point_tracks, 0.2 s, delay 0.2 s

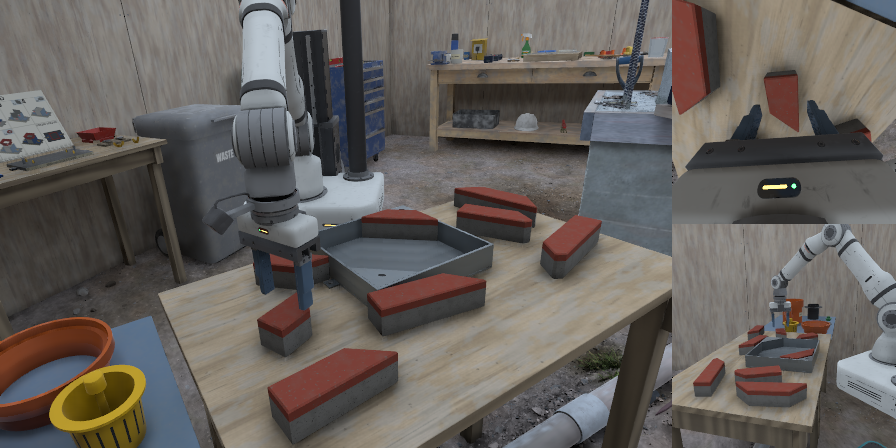R -73 98 638, 7 91 40, -79 -20 58, 66. Base. Camera 416, -7 -92 -39
0: (274.4, 214.1, 0.589)
1: (306.9, 299.6, 0.613)
2: (263.8, 282.6, 0.663)
base: (0.000, 0.000, 0.000)

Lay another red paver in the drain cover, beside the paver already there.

0: (275.6, 216.6, 0.591)
1: (307.8, 301.9, 0.614)
2: (264.7, 284.6, 0.664)
